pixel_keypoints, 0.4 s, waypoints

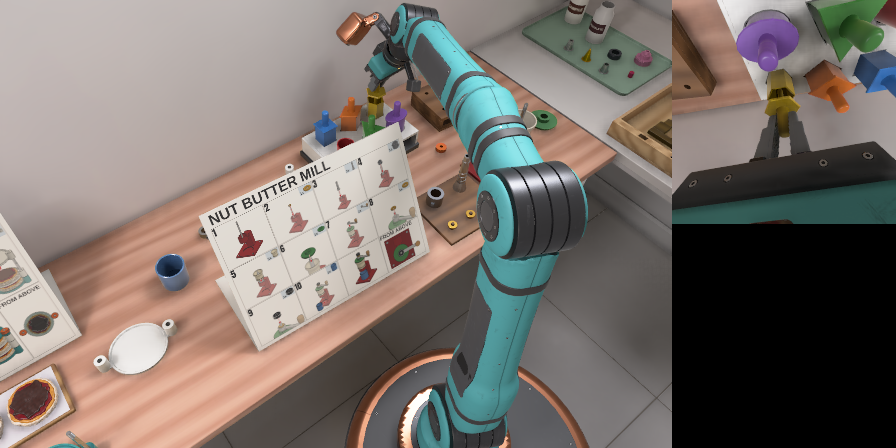R 98 -337 1328, -28 28 92, -76 52 -39, 14. Base. Camera 1006, 0 -60 -80

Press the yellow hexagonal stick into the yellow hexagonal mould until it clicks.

R557262517542299514534306516 B500500500
